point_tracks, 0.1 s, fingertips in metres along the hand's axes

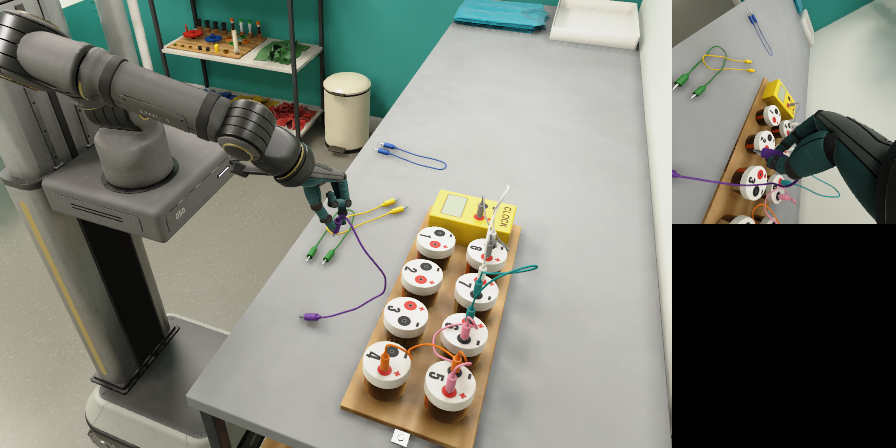R 1 -4 822, 25 88 40, 72 -45 54, 1, tips 15 31 104, 14 51 106, 6 38 53. Base. Camera 730, -1 -78 -63
0: (314.6, 148.0, 0.774)
1: (330.6, 223.2, 0.816)
2: (340.1, 217.3, 0.827)
3 thumb: (0.015, 0.031, 0.104)
4 index: (0.014, 0.051, 0.106)
5 middle: (0.006, 0.038, 0.053)
base: (0.000, 0.000, 0.000)

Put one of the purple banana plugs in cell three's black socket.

0: (337.0, 184.4, 0.795)
1: (359.6, 257.9, 0.820)
2: (368.7, 251.9, 0.830)
3 thumb: (0.015, 0.046, 0.099)
4 index: (0.016, 0.035, 0.100)
5 middle: (0.006, 0.038, 0.052)
